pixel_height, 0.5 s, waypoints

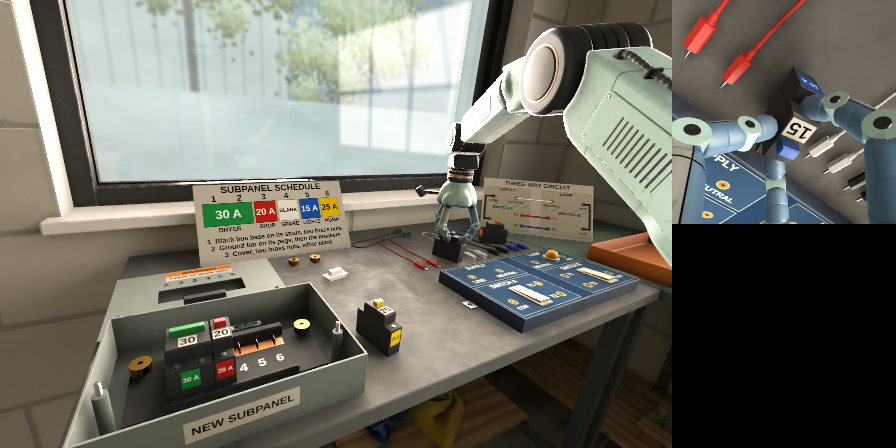R 314 261 761, 0 100 0, 74 0 67, 32, tips 0 -14 140, 28 7 144, -28 6 144. Base. Camera 330, 1 30 95, 100 -5 0

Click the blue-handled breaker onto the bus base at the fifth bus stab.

R451220116500498500485t500501500i475495489m525496490
